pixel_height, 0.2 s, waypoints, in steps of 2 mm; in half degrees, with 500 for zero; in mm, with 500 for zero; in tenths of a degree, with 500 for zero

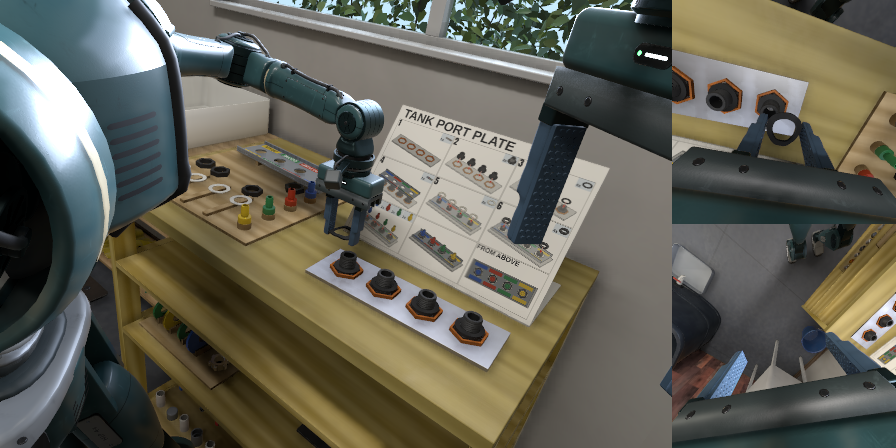R 149 116 193, 0 100 0, -21 0 98, 110. L 65 401 737, 0 100 0, -80 0 59, 45. Base. Camera 1341, 6 46 88, 99 -13 0

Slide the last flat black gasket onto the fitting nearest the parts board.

R595281613 L349244462500500500499 B500500500
